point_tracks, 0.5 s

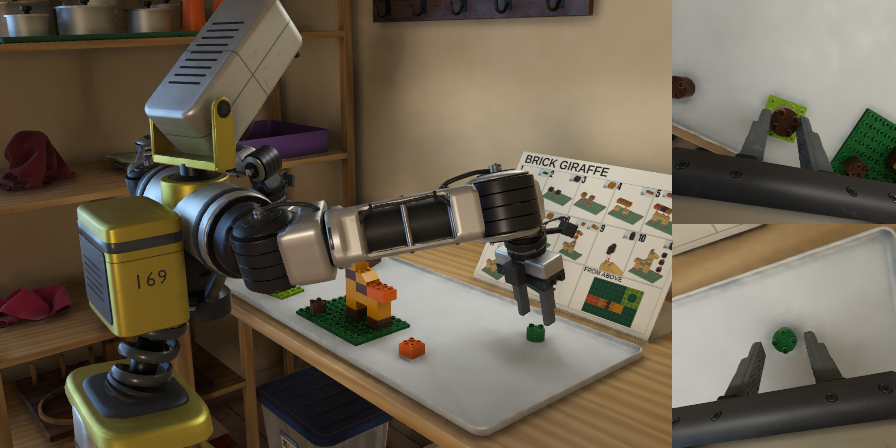R 349 154 1237, 24 89 38, 54 21 -82, 46. L -110 63 1499, 17 88 45, 79 15 -59, 30. Base. Camera 549, -3 -96 -27
0: (526.0, 250.9, 1.192)
1: (521.0, 305.5, 1.264)
2: (550.0, 317.3, 1.210)
10: (270.9, 202.4, 1.444)
11: (292.1, 254.9, 1.484)
12: (274.3, 250.8, 1.513)
base: (0.000, 0.000, 0.000)

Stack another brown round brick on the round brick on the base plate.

0: (526.2, 250.9, 1.191)
1: (521.1, 305.6, 1.264)
2: (550.2, 317.4, 1.210)
10: (291.8, 215.6, 1.323)
11: (308.5, 271.2, 1.370)
12: (300.7, 269.3, 1.382)
